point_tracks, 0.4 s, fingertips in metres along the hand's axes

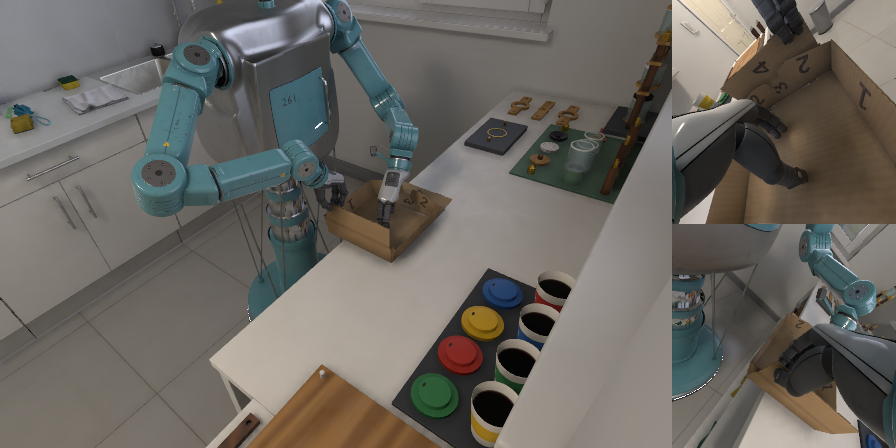R -13 -42 1079, 6 78 62, 64 -51 58, 0, tips 17 45 119, 20 56 122, 4 57 122. L 144 -18 1161, 8 77 63, 34 -61 71, 66, tips 15 -7 125, 21 -89 125, 4 -87 125. Base. Camera 743, -7 -77 -63
0: (326.7, 166.7, 1.005)
1: (327.5, 208.8, 1.074)
2: (332.5, 205.1, 1.085)
3 thumb: (0.017, 0.045, 0.119)
4 index: (0.020, 0.056, 0.122)
5 middle: (0.004, 0.057, 0.122)
10: (386.8, 180.7, 1.086)
11: (390.5, 207.6, 1.192)
12: (382.7, 226.3, 1.131)
13 thumb: (0.015, -0.007, 0.125)
14 index: (0.021, -0.089, 0.125)
15 middle: (0.004, -0.087, 0.125)
base: (0.000, 0.000, 0.000)

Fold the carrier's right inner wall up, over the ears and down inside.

0: (327.8, 165.8, 1.005)
1: (328.2, 208.2, 1.072)
2: (333.3, 204.6, 1.084)
3 thumb: (0.019, 0.065, 0.108)
4 index: (0.019, 0.038, 0.115)
5 middle: (0.005, 0.050, 0.120)
10: (387.5, 183.5, 1.096)
11: (390.9, 209.9, 1.203)
12: (383.0, 228.8, 1.140)
13 thumb: (0.015, -0.006, 0.124)
14 index: (0.021, -0.088, 0.125)
15 middle: (0.004, -0.089, 0.125)
